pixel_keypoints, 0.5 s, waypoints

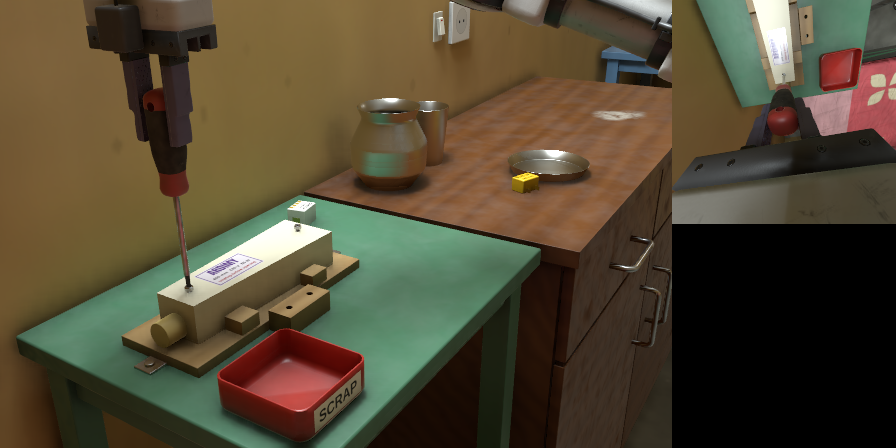R -158 -87 664, 3 92 39, 85 18 -50, 31. Base. Camera 1179, -3 -92 -39

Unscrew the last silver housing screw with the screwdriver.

R316163503313372466354358538 B500500500
